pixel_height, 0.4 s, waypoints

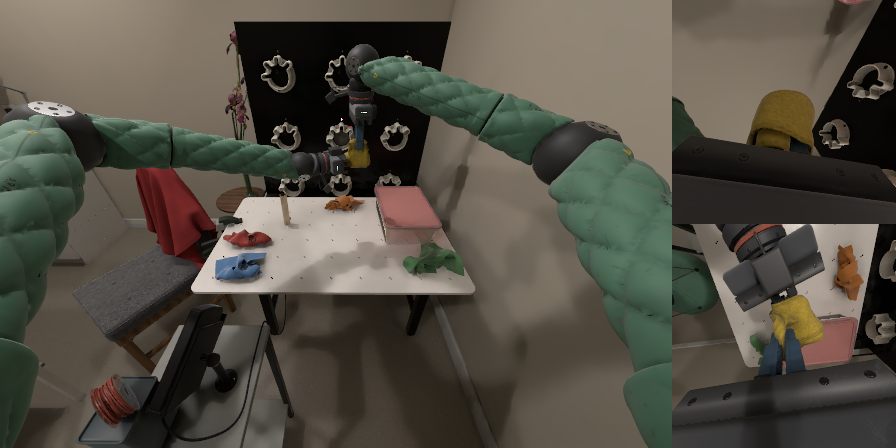R 70 255 751, 1 100 0, -10 0 99, 6. L 89 306 777, 95 -2 32, -31 7 95, 4. Base. Head 2 36. Camera 636, 0 60 80, 100 0 0

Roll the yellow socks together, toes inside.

R357146372500484501501 L362157330500500500496 B500500500 E496495
